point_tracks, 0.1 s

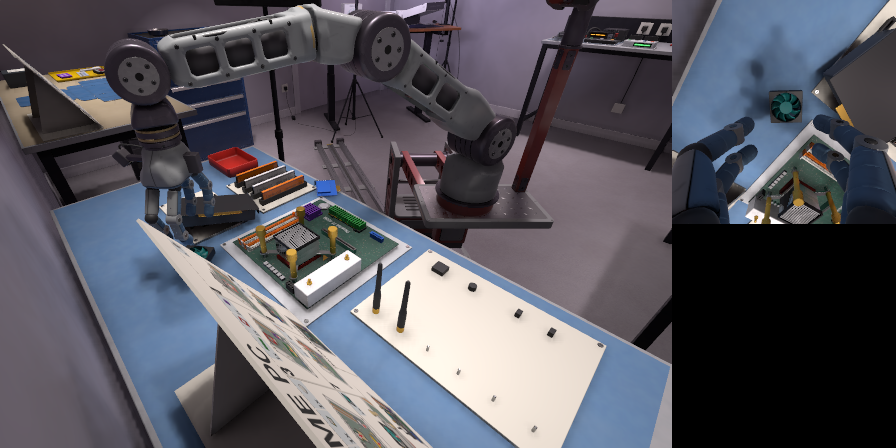R -266 -3 597, 2 82 58, 13 -58 81, 65, tips 18 -40 146, 18 41 147, -18 41 146, -18 -40 147. Base. Camera 439, -1 -81 -59
0: (166.9, 159.8, 0.528)
1: (175.3, 235.8, 0.563)
2: (198.4, 208.7, 0.632)
3: (0.018, -0.040, 0.146)
4: (0.018, 0.041, 0.147)
5: (-0.018, 0.041, 0.146)
6: (-0.018, -0.040, 0.147)
base: (0.000, 0.000, 0.000)

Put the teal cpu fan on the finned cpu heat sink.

0: (166.5, 177.8, 0.550)
1: (174.3, 249.8, 0.585)
2: (196.7, 222.0, 0.654)
4: (0.018, 0.040, 0.147)
6: (-0.018, -0.041, 0.147)
